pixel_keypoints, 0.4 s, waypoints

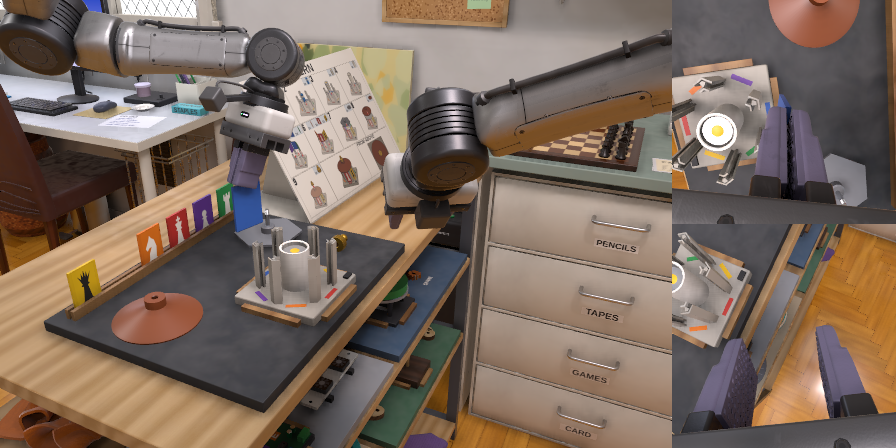R 98 -17 738, -5 37 93, 100 -5 7, 44. L -133 -66 867, -28 95 12, -70 -29 65, 3. Base. Camera 513, -2 -90 -43

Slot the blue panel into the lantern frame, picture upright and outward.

R598410501 L439305510419428495429431503 B500500500
